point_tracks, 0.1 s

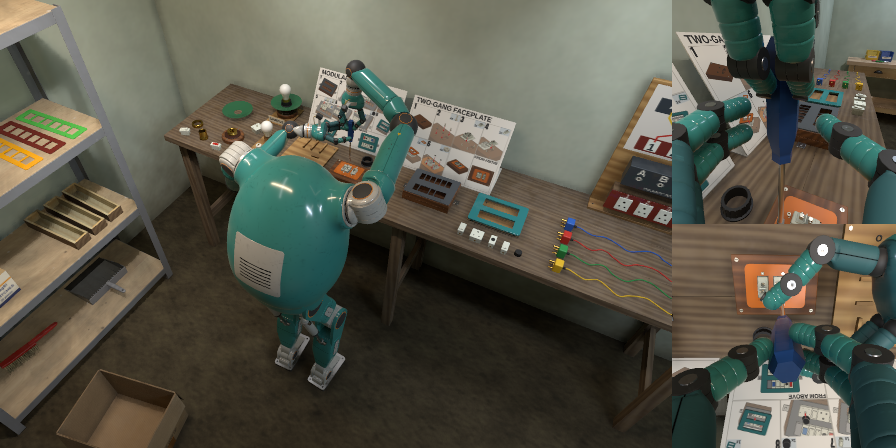R 59 -385 1866, -5 70 71, -91 -33 26, 13, tips 0 -17 145, 12 12 146, -12 16 146. L 50 -360 1898, 99 8 -8, -12 74 -67, 49, tips 0 34 145, 12 -33 146, -12 -32 146. Base. Camera 2171, 0 -68 -73
0: (352.3, 97.7, 1.781)
1: (353.9, 126.0, 1.862)
2: (346.1, 123.6, 1.871)
3: (0.000, -0.017, 0.145)
4: (0.012, 0.012, 0.146)
5: (-0.012, 0.016, 0.146)
10: (317.8, 130.6, 1.907)
11: (346.7, 137.9, 1.874)
12: (348.4, 127.3, 1.921)
13: (0.000, 0.034, 0.145)
14: (0.012, -0.033, 0.146)
15: (-0.012, -0.032, 0.146)
base: (0.000, 0.000, 0.000)

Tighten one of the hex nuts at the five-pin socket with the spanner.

0: (352.2, 97.6, 1.781)
1: (352.5, 125.4, 1.864)
2: (347.5, 124.2, 1.868)
3: (0.000, -0.006, 0.141)
4: (0.012, 0.008, 0.144)
5: (-0.012, 0.004, 0.141)
10: (317.6, 130.7, 1.908)
11: (346.6, 137.9, 1.874)
12: (348.3, 127.3, 1.920)
14: (0.012, -0.032, 0.146)
